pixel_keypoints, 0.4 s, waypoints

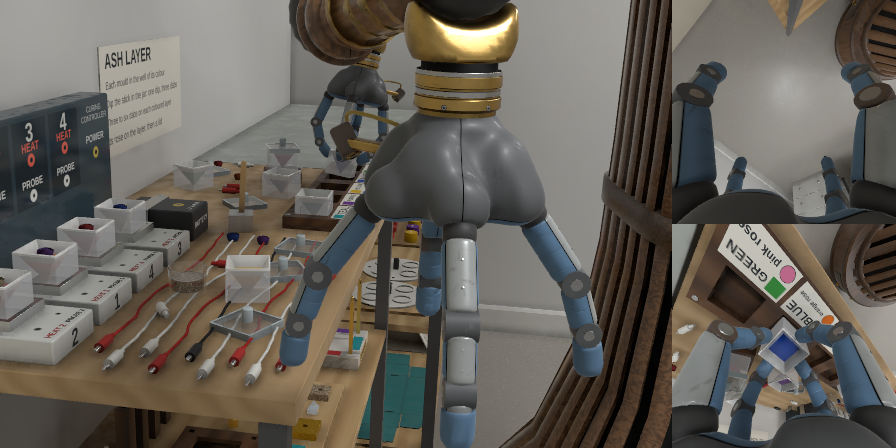R 17 -147 1709, -22 97 13, -15 10 -98, 53, tips 0 -37 178, 36 -1 178, 0 36 178, -35 -1 178. L 79 95 619, -3 96 27, 2 -27 96, 195, tips 0 110 179, 110 0 179, 0 -110 179, -110 0 179. Camera 399, 3 -96 -27

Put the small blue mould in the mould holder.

R519313501511398498506398507t500503499i495500498m500495498r505499498 L614456499592610499620795499
